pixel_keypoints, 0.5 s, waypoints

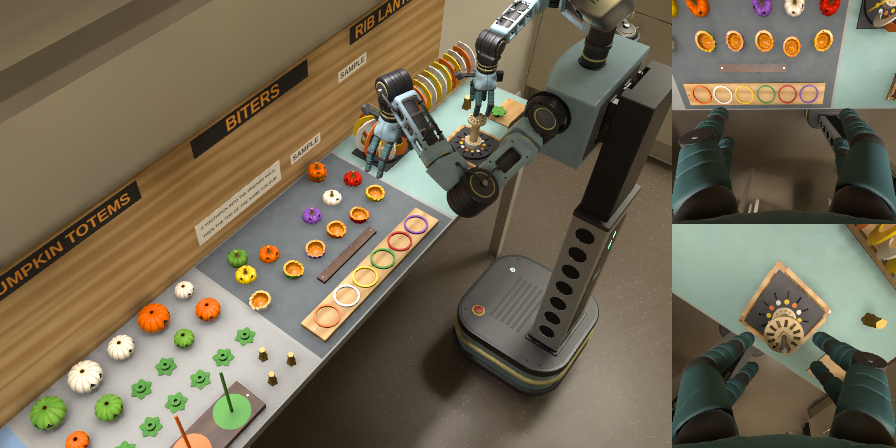R 448 -370 2088, 2 66 75, -1 -75 66, 60, tips 19 -38 131, 19 38 131, -19 38 131, -19 -38 130. L 137 -173 1713, 2 66 75, 64 -58 49, 112, tips 19 66 131, 19 -66 131, -19 -66 131, -19 66 131. Base. Camera 1514, -2 -66 -75

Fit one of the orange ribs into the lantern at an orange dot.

R634257498633310506625300490t500523500i500478500m500478500r500521500 L555344500 B500500500
